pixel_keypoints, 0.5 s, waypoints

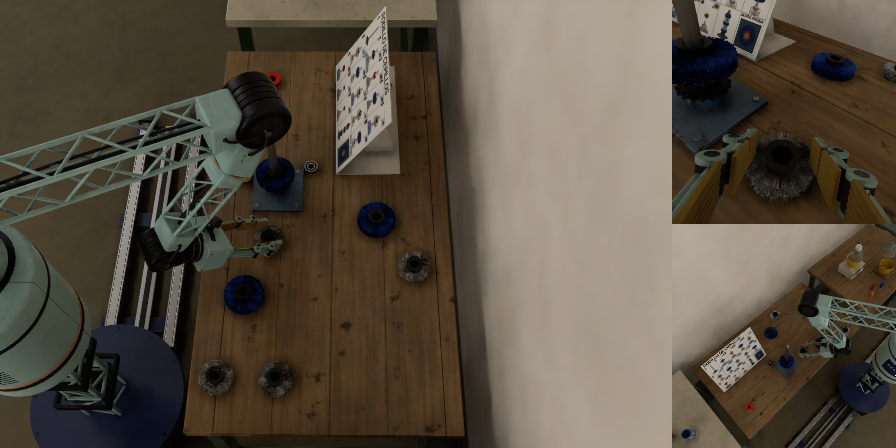R -195 31 1869, 69 -9 72, 52 75 -41, 68. Base. Camera 1712, -1 -47 -88

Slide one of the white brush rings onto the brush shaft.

R395522499425504496434526503
